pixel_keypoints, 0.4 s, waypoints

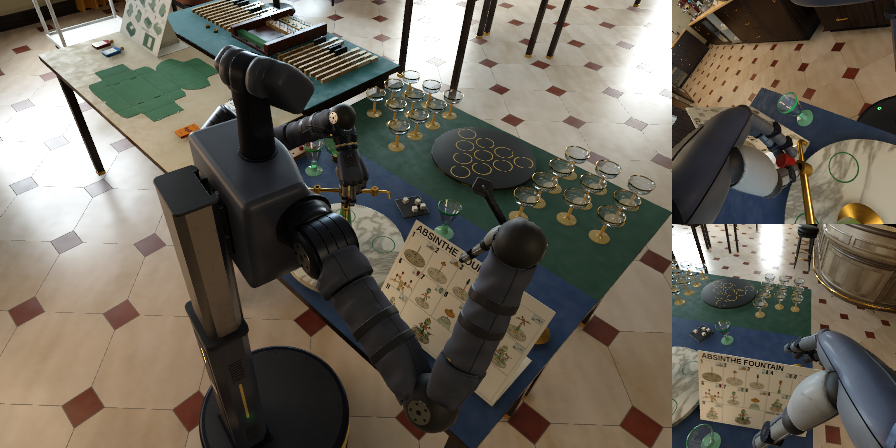R 289 41 927, -29 33 90, 84 -37 41, 96, tips 15 -12 123, 21 106 124, 4 106 125, -13 107 122, -28 104 102. L 28 -70 1358, 0 73 68, -24 -66 71, 8, tips 16 -35 124, 24 -56 125, 7 -60 125, -10 -43 56, -22 -42 51. Base. Camera 1193, 2 -72 -70

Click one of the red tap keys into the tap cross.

R691500500t500500500i500500500m500500500r500500500l500500500 L510413505508461503509468507t500479491i498508497m499511495r500501500l501501501 B500500500
